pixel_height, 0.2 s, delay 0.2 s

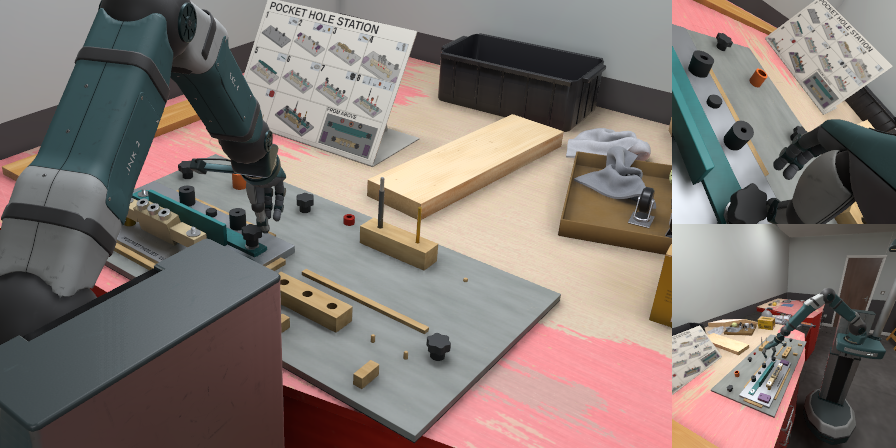R -111 704 1225, 0 100 0, 27 0 96, 31, tips 11 29 123, 24 75 126, 7 75 126. Base. Camera 779, 1 50 87, 100 -1 0

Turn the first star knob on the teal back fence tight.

R250223073500496500516t503484502i500501500m500500500 B500500500
